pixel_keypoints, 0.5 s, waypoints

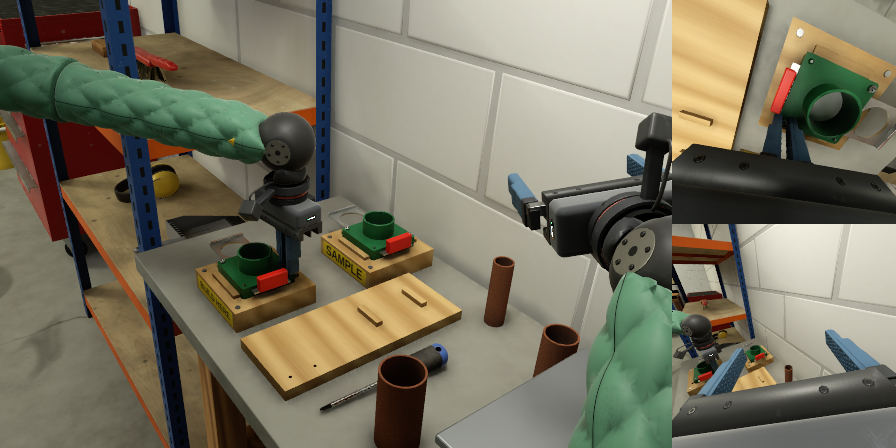R 245 -48 624, 1 -41 91, 98 -16 -8, 110. L -76 65 989, -1 88 48, -67 -36 65, 8. Base. Camera 599, 2 -88 -48

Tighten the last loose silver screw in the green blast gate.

R786501500673445500802412500 L451459500449551504456565496 B500500500
